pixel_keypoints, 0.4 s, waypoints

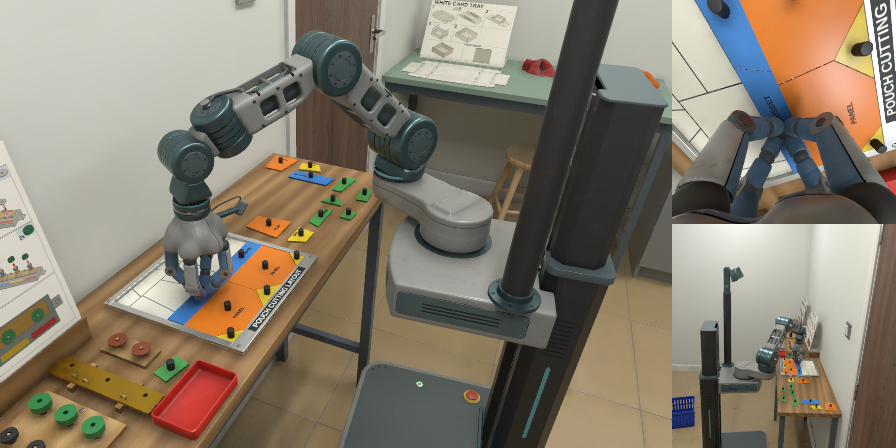R -246 116 947, -4 85 53, -2 52 -85, 7, tips 0 -13 157, 12 0 158, 0 13 157, -14 0 157. Base. Camera 634, 3 -85 -53

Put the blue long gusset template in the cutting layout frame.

R359510499369582505363602493t500492500i510500499m500508499r492500499 B500500500
